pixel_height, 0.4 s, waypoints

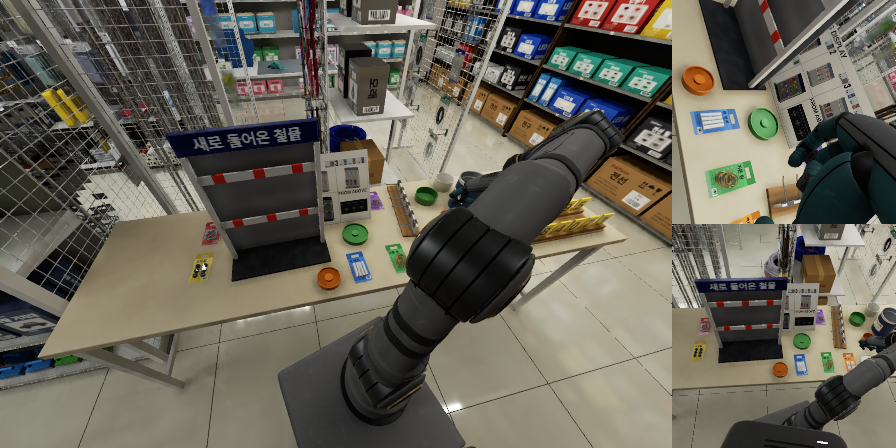R 305 369 377, 13 99 -8, -70 15 70, 30, tips 13 10 92, 13 67 91, 5 37 63. Base. Camera 764, 0 73 68, 100 0 0

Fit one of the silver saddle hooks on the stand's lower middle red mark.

R439225312484450481480t501514498i501489500m500500500
